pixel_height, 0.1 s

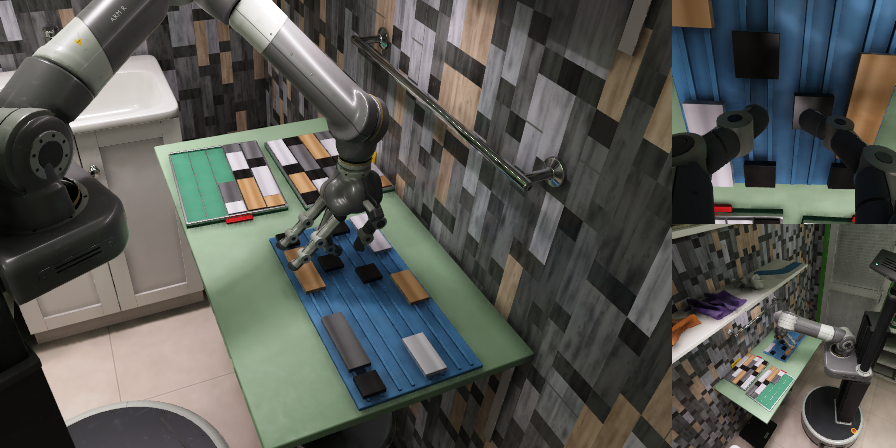R 49 753 898, -1 100 0, -92 -1 -39, 26, tips 0 -26 176, 30 123 159, 0 23 178, -30 125 157. Base. Camera 818, 2 62 79, 100 -3 0

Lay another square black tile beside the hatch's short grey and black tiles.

R362252064500499499501t500500500i500503497m500500500r500500500 B500500500
